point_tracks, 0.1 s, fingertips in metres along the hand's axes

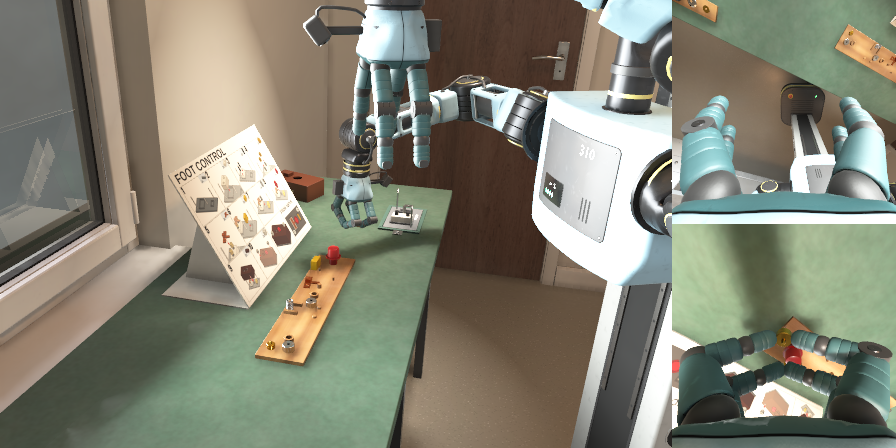R 36 14 1350, -6 93 37, 44 36 -82, 11, tips 19 -14 109, 19 14 108, -19 7 108, -19 -7 108. L 57 -94 644, -1 92 39, -16 -39 91, 112, tips 19 66 131, 19 -66 131, -19 -66 131, -19 66 131. Base. Camera 617, 2 -92 -39
0: (354.6, 179.1, 1.305)
1: (347.8, 226.6, 1.363)
2: (354.1, 231.7, 1.337)
3 thumb: (0.019, -0.014, 0.109)
4 index: (0.019, 0.014, 0.108)
5 middle: (-0.019, 0.007, 0.108)
6 ring: (-0.019, -0.007, 0.108)
10: (392.7, 21.1, 0.597)
11: (373.5, 122.8, 0.703)
12: (402.9, 154.1, 0.584)
13 thumb: (0.019, 0.066, 0.131)
14 index: (0.019, -0.066, 0.131)
15 middle: (-0.019, -0.066, 0.131)
16 ring: (-0.019, 0.066, 0.131)
base: (0.000, 0.000, 0.000)

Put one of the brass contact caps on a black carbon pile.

0: (370.0, 171.1, 1.352)
1: (363.3, 217.7, 1.408)
2: (369.7, 221.6, 1.387)
3 thumb: (0.019, -0.012, 0.108)
4 index: (0.019, 0.011, 0.107)
5 middle: (-0.019, 0.006, 0.107)
6 ring: (-0.019, -0.005, 0.108)
10: (392.9, 21.1, 0.597)
11: (373.5, 122.8, 0.703)
12: (402.9, 154.1, 0.584)
